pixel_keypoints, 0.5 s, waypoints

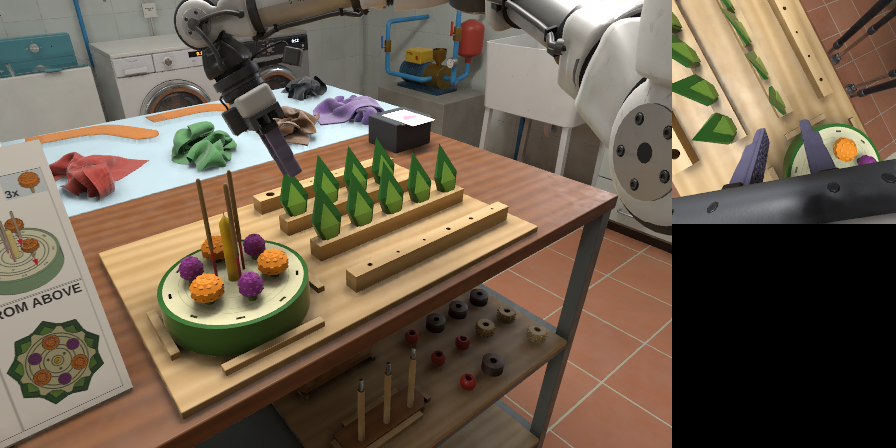R -71 -86 705, 47 82 33, 32 20 -93, 36. Base. Camera 1273, -3 -87 -50

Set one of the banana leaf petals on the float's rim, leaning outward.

R423332513459431521476431530 B500500500
